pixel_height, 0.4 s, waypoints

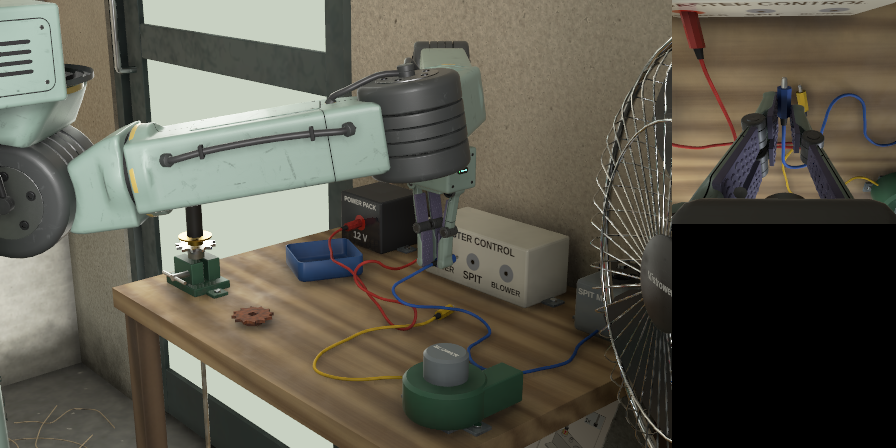R 130 439 1239, 0 100 -1, 62 -1 -79, 11. Base. Camera 520, 0 30 95, 100 2 0

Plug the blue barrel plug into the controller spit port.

R447260056501499500489 B500500500
